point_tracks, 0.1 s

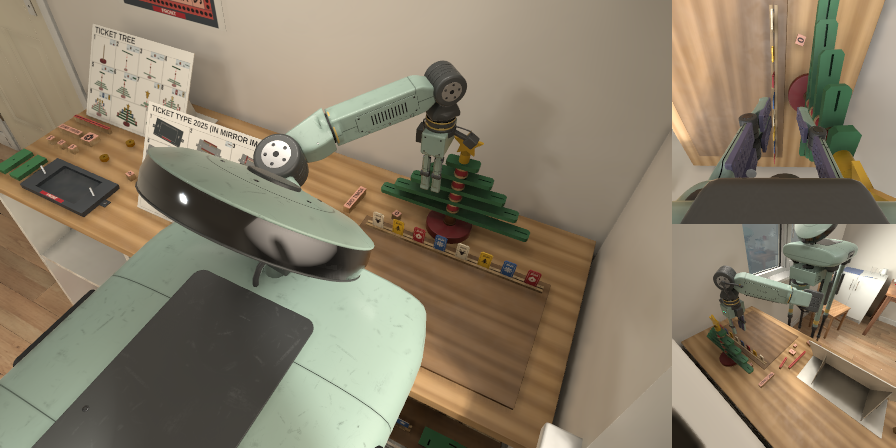R 229 -108 1157, 5 70 71, 45 -65 61, 33. Base. Camera 986, 0 -69 -73
0: (437.8, 134.5, 1.071)
1: (429.0, 183.7, 1.141)
2: (436.6, 170.1, 1.173)
base: (0.000, 0.000, 0.000)

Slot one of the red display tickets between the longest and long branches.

0: (437.0, 157.3, 1.098)
1: (423.5, 202.4, 1.171)
2: (431.5, 188.8, 1.203)
